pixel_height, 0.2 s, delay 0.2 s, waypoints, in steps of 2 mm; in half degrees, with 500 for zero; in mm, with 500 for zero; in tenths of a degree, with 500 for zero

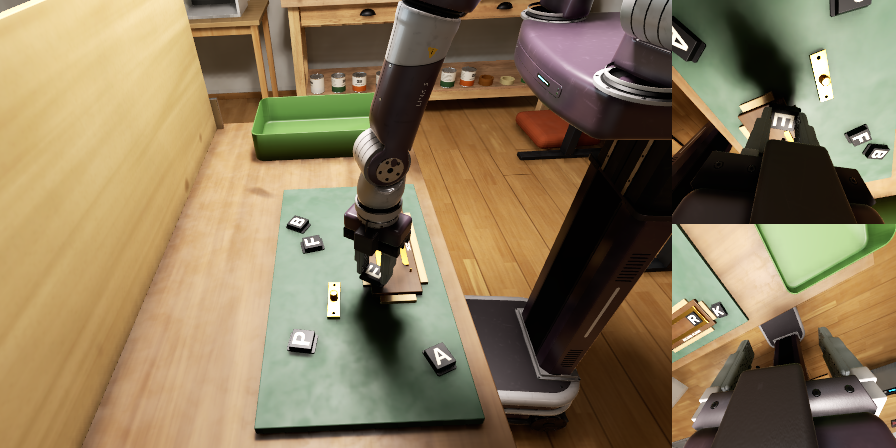R 172 330 918, -1 100 1, 28 0 96, 94. L 48 502 453, -1 100 0, -85 -1 53, 35. Base. Camera 1431, -2 66 75, 100 4 0

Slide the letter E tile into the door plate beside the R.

R414067550 L396269459500435500489 B500500500
